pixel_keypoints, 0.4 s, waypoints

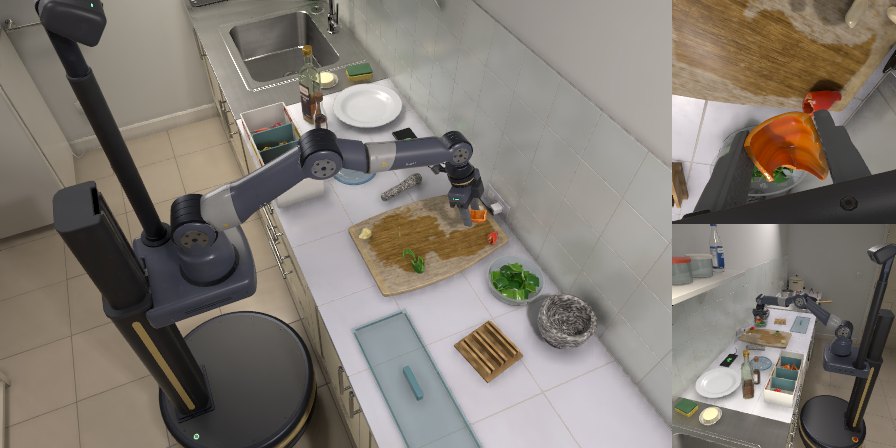R 368 -25 1423, 34 72 61, 49 -68 54, 47. Base. Camera 1226, -4 -64 -77

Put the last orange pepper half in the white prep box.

R575404533577464539588445531
